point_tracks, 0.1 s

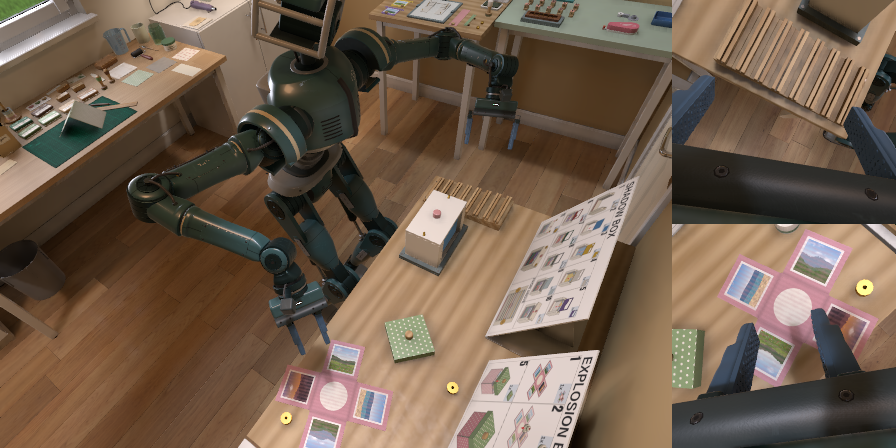R -48 254 886, 32 91 24, -92 37 -16, 45. L 445 -238 1208, -9 95 31, -94 -18 30, 110. Base. Camera 1011, -12 -63 -77
0: (292.9, 292.7, 0.857)
1: (326.6, 335.5, 0.891)
2: (298.3, 348.1, 0.881)
10: (496.0, 98.7, 1.171)
11: (464.6, 138.8, 1.227)
12: (511.2, 144.3, 1.188)
base: (0.000, 0.000, 0.000)

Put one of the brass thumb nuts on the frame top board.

0: (279.4, 310.5, 0.841)
1: (310.7, 356.8, 0.871)
2: (280.6, 366.5, 0.865)
10: (496.0, 98.8, 1.171)
11: (464.6, 138.9, 1.227)
12: (511.2, 144.4, 1.188)
